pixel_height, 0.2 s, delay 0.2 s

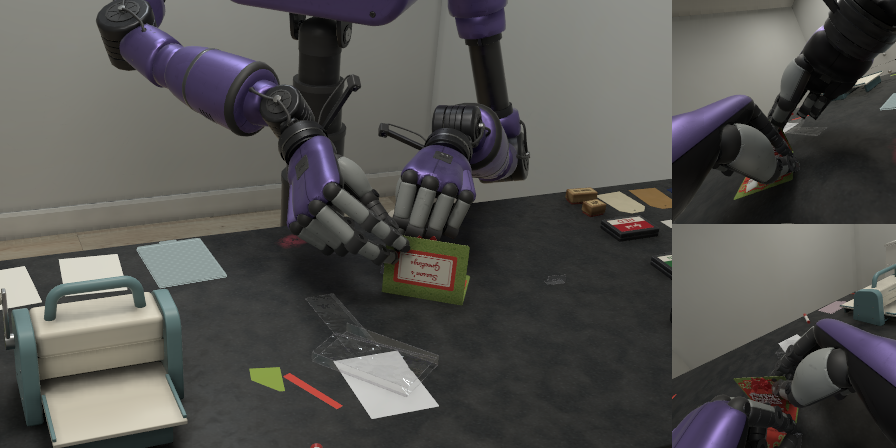R 141 782 1559, 76 57 -31, -33 -8 -94, 0, tips 27 70 217, 41 90 219, 10 92 219, -17 75 98, -39 73 89. L 150 843 1631, -30 81 -51, 7 55 83, 0, tips 27 -70 217, 29 -91 219, 11 -79 110, -18 -76 98, -39 -73 89. Camera 875, 2 43 90, 100 -6 0

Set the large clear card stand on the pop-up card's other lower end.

R392244091500500500500t503522492i497489496m499490495r499500500l501500501 L393252038t500503500i500497500m500500500r500500500l501500500
